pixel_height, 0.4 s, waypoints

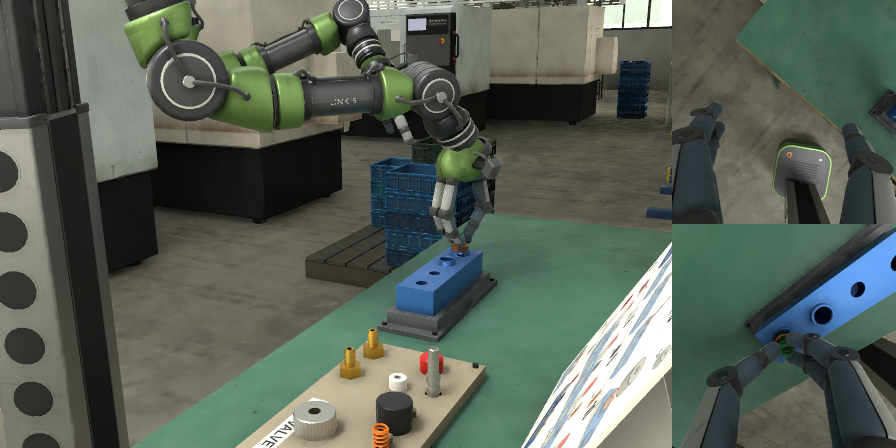R 188 302 1034, -3 100 -3, -88 -4 -48, 5, tips 0 -12 145, 12 11 147, -12 9 147. L 122 178 1344, 37 93 7, 9 4 -100, 126, tips 0 75 145, 12 -74 147, -12 -74 147. Base. Camera 397, -1 26 97, 100 3 0

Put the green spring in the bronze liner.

R460233094501501499498 L400130219500501500500 B500500500
